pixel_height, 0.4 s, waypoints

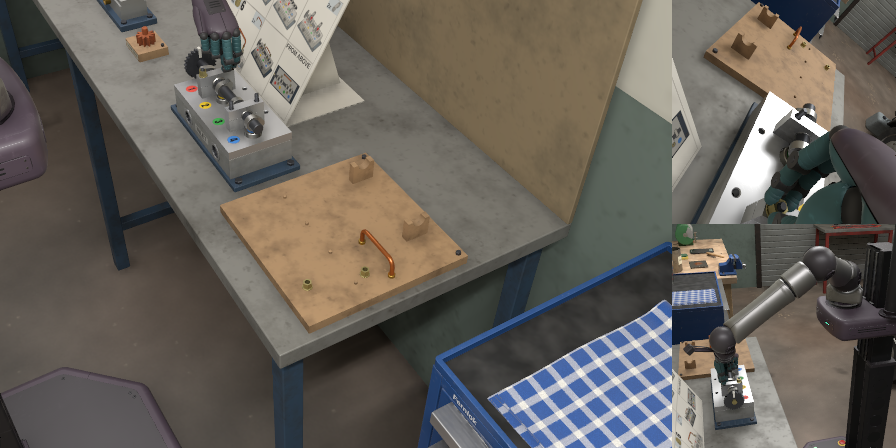R -183 855 1356, 1 100 0, 44 0 -90, 3, tips 12 37 124, 24 53 124, 4 57 125, -10 40 59, -21 40 53. Base. Camera 971, 2 69 73, 100 -3 0

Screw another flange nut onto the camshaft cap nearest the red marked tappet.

R226061116500539501497t509532484i497490495m500482490r500501497l500501498 B500500500
